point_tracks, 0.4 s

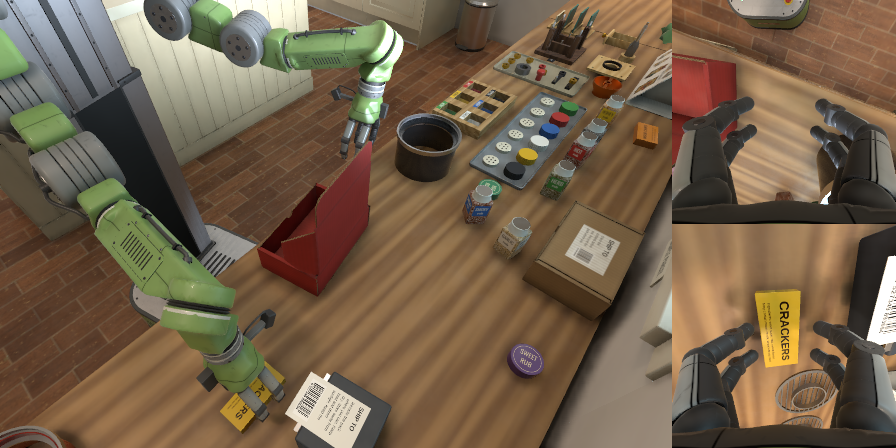R -145 284 647, 11 72 69, 78 37 -50, 65, tips 18 -40 146, 18 41 147, -18 40 146, -18 -41 147. L 55 -191 957, -15 72 68, 40 -58 71, 68, tips 18 42 146, 18 -41 147, -18 -42 147, -18 42 147. Base. Camera 727, 0 -64 -77
0: (229.4, 355.3, 0.564)
1: (234.2, 374.4, 0.668)
2: (267.4, 403.6, 0.626)
3: (0.018, -0.040, 0.146)
4: (0.018, 0.041, 0.147)
5: (-0.018, 0.040, 0.146)
6: (-0.018, -0.041, 0.147)
10: (366.3, 103.7, 0.876)
11: (362.7, 140.5, 0.988)
12: (350.3, 155.8, 0.926)
13: (0.018, 0.042, 0.146)
14: (0.018, -0.041, 0.147)
15: (-0.018, -0.042, 0.147)
16: (-0.018, 0.042, 0.147)
base: (0.000, 0.000, 0.000)

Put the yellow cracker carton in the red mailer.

0: (230.9, 358.4, 0.575)
1: (236.6, 377.8, 0.677)
2: (267.1, 404.5, 0.637)
3: (0.018, -0.036, 0.146)
4: (0.018, 0.037, 0.147)
5: (-0.018, 0.036, 0.146)
6: (-0.018, -0.037, 0.147)
10: (366.4, 103.7, 0.876)
11: (362.8, 140.4, 0.988)
12: (350.3, 155.8, 0.926)
14: (0.018, -0.042, 0.147)
15: (-0.018, -0.041, 0.147)
